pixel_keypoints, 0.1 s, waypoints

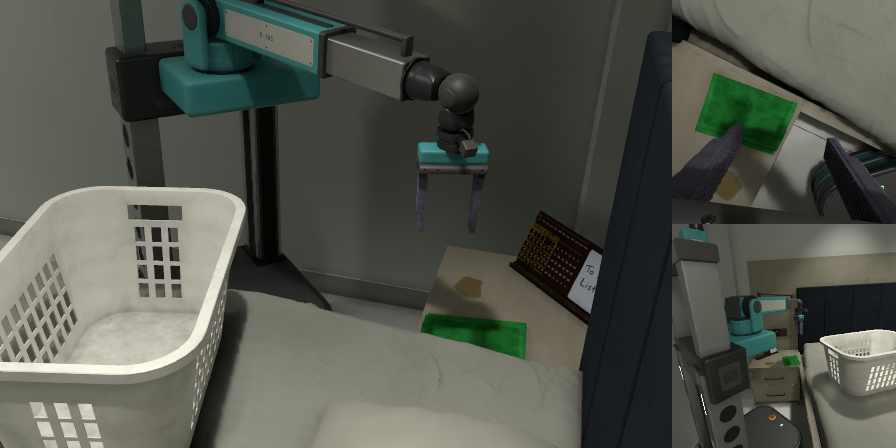R 219 1 1449, -2 89 46, -100 -1 -1, 90. Camera 1457, 1 -89 -46

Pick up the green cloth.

R640468559661547552608541561
